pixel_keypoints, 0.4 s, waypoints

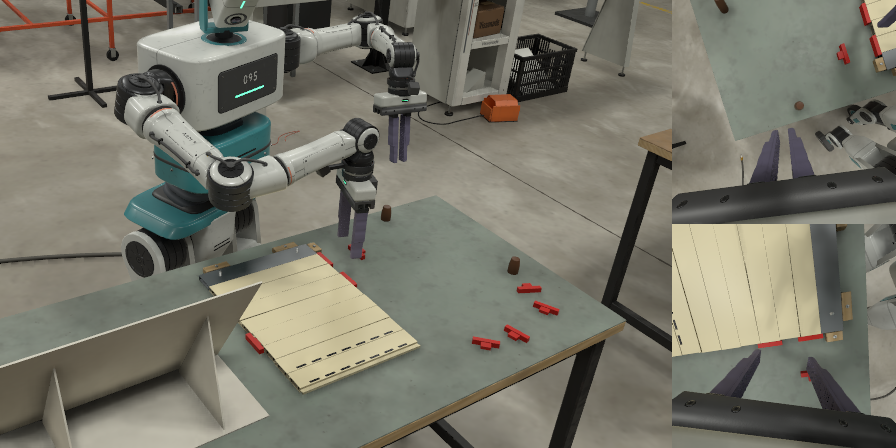R 30 40 1758, -8 86 50, -30 -50 81, 82. L 159 -172 2019, -1 93 37, -90 15 -40, 16. Base. Camera 1006, 8 -86 -50

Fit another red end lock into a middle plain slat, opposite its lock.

R523444547532527550507497541 L562330500555400500567397500 B500500500
